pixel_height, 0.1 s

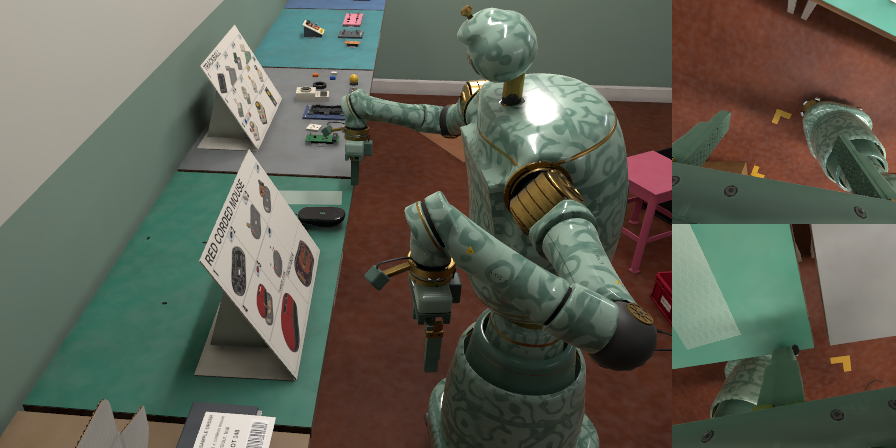R 46 890 1635, -3 99 -16, 13 16 98, 0. L 133 706 787, 0 100 0, -4 0 100, 110. Base. Camera 903, 0 53 85, 100 1 0

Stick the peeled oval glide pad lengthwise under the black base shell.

R354179014501500499500 L423336197500500500500 B500500500
